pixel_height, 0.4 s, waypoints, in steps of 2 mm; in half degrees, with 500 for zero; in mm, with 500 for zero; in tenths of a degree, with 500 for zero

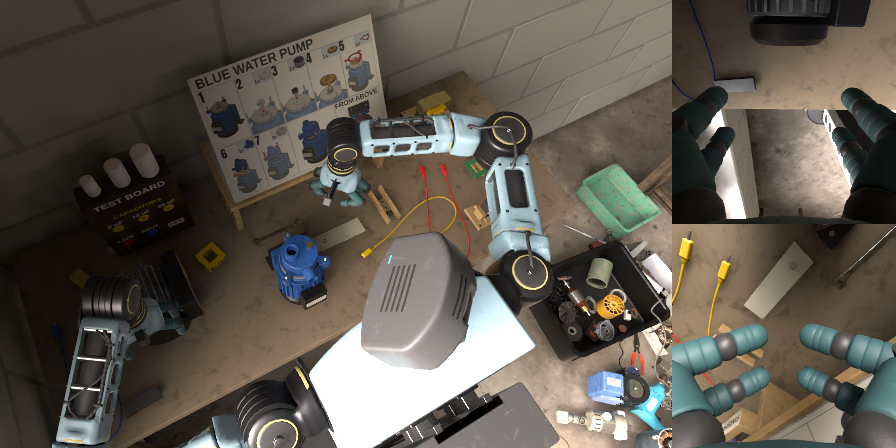R 46 1032 588, -1 100 0, -94 -1 33, 19, tips 19 -18 109, 19 18 109, -19 18 109, -19 -19 109. L -313 986 255, 0 100 0, 88 0 48, 86, tips 19 51 131, 19 -51 131, -19 -51 131, -19 51 132. Base. Camera 2009, 3 89 45, 100 -4 0

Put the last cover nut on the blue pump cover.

R338214455499567499499t500500500i500500500m500500500r500500500 L151333511500500500501t501499500i500500500m500499500r500501500 B500500500
